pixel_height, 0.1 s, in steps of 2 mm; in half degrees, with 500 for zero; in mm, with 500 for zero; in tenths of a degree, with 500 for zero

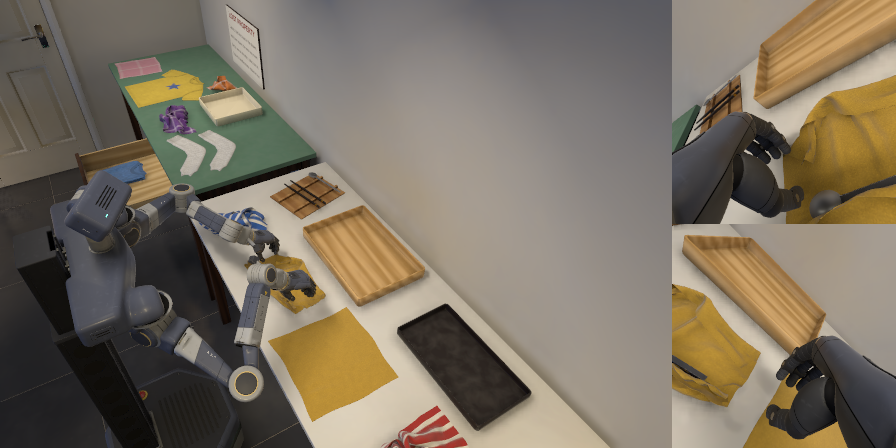R -121 1226 1041, 7 100 6, 76 -9 64, 31, tips 15 24 124, 21 70 125, 4 69 125, -12 70 122, -27 72 109. L -252 1300 1296, 6 100 6, -71 8 -70, 42, tips 15 -18 124, 21 -73 125, 4 -75 125, -12 -76 122, -27 -76 109. Base. Camera 2159, 0 66 75, 100 0 0

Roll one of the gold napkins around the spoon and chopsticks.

R298293467500500500501t500500500i500500500m500500500r500500500l500500500 L270254428500489501494t500498500i500502500m500504500r500504500l500502500 B500500500
